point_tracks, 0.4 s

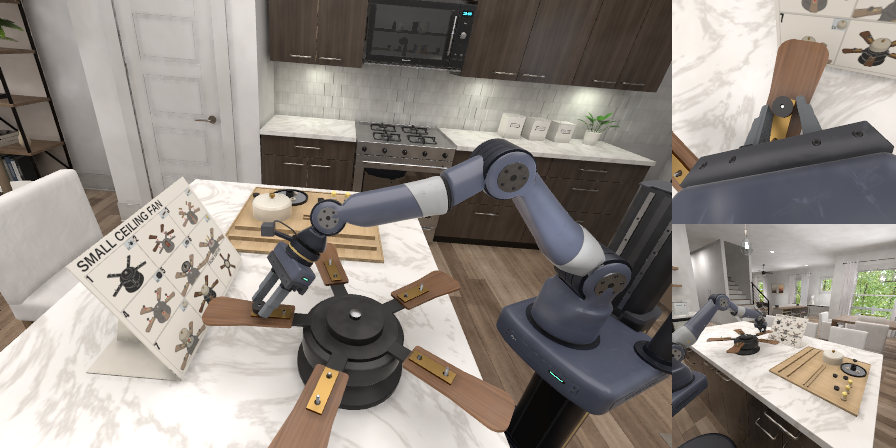R -149 162 677, -61 79 8, -47 -44 76, 37. Base. Camera 614, 7 -88 -47
0: (296.8, 256.7, 0.668)
1: (265.7, 311.9, 0.656)
2: (257.3, 294.4, 0.699)
base: (0.000, 0.000, 0.000)

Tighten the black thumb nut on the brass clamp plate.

0: (285.5, 248.0, 0.692)
1: (266.6, 305.8, 0.669)
2: (253.4, 297.9, 0.687)
